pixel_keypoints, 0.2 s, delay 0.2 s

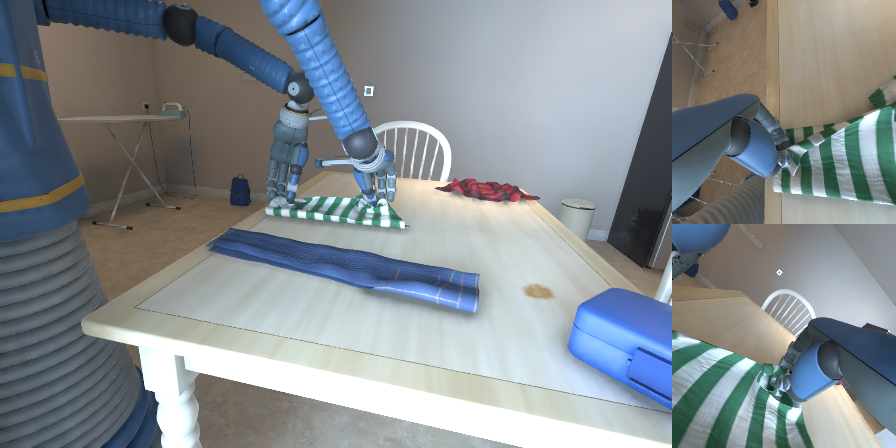R 122 -80 1125, 20 75 63, 24 -66 71, 0, tips 29 68 195, 37 92 200, 8 87 198, -22 86 194. L -145 -87 1104, -10 99 -12, 31 -8 -95, 0, tips 29 -69 195, 37 -94 200, 7 -93 200, -22 -89 194. Camera 325, 5 -95 -32

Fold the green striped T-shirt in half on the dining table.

R532413500537467493539455507t496480504i500507500m499511502r500513500 L457400499454455490451458509t497520504i499496500m500495500r500490500
